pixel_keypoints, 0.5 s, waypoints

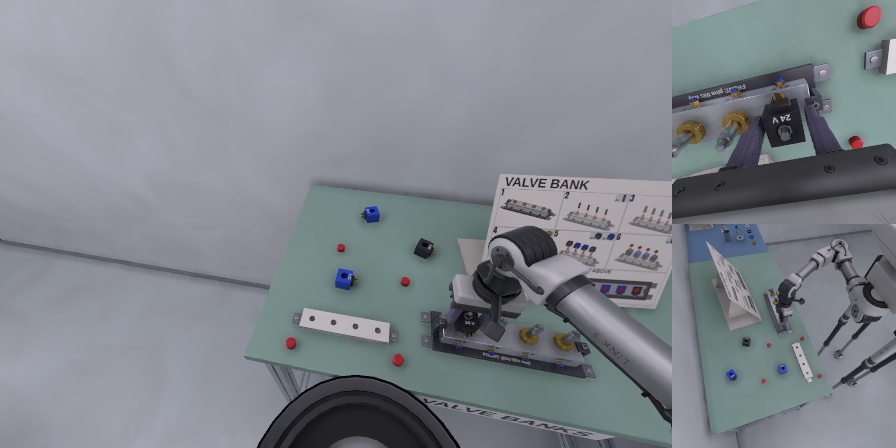R 267 195 554, 0 69 72, -98 -13 13, 48. Base. Camera 614, 0 -69 -72

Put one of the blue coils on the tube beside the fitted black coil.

R658571452653629457611616463 B500500500
